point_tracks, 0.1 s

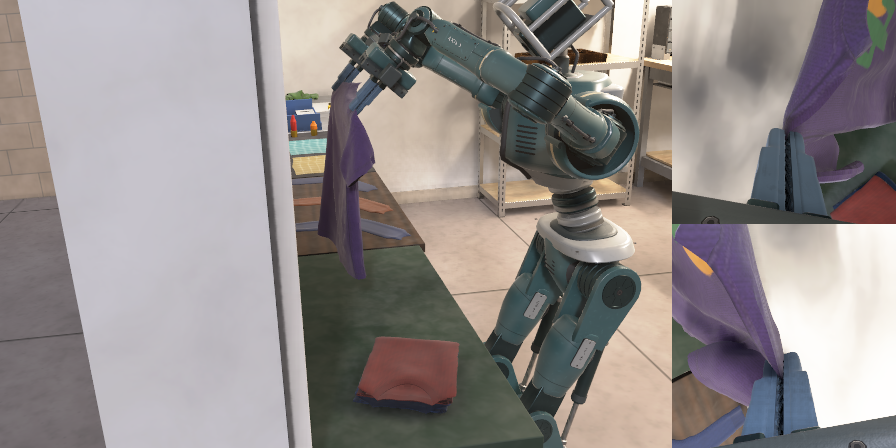R 5 -331 1684, -63 75 17, -76 -57 -31, 2. L 42 -242 1426, -64 70 31, 76 53 37, 2. Base. Camera 1555, -5 -94 -34
0: (369.0, 47.1, 1.663)
1: (340.7, 89.4, 1.688)
2: (333.7, 83.6, 1.681)
10: (394.6, 60.1, 1.389)
11: (359.6, 108.5, 1.430)
12: (351.5, 102.1, 1.422)
base: (0.000, 0.000, 0.000)

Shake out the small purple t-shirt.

0: (369.0, 47.0, 1.663)
1: (340.4, 89.1, 1.687)
2: (334.1, 83.9, 1.681)
10: (394.7, 60.1, 1.389)
11: (359.3, 108.3, 1.430)
12: (351.8, 102.3, 1.422)
